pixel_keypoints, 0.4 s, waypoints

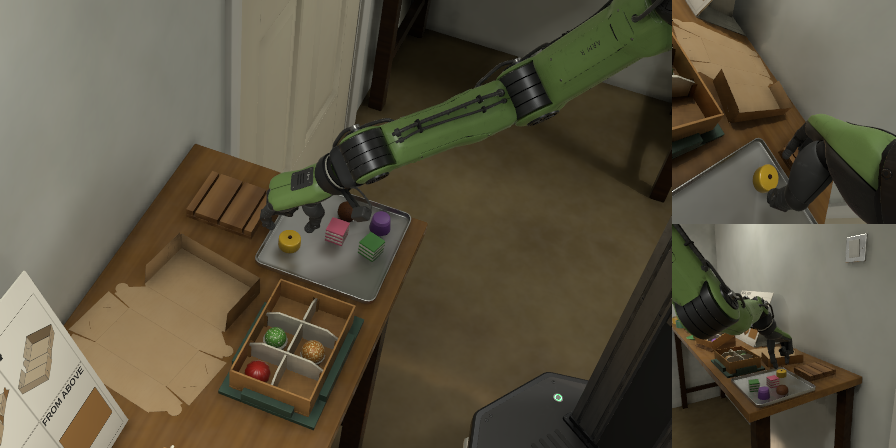R -75 2 1624, -8 51 86, -100 -8 -5, 30, tips 15 16 124, 15 78 125, 6 44 74, -10 40 66. Base. Camera 2074, 8 -66 -75

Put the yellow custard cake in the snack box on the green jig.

R456456512470516511436514511t500500500i500501500m500500499r500500500 B500500500
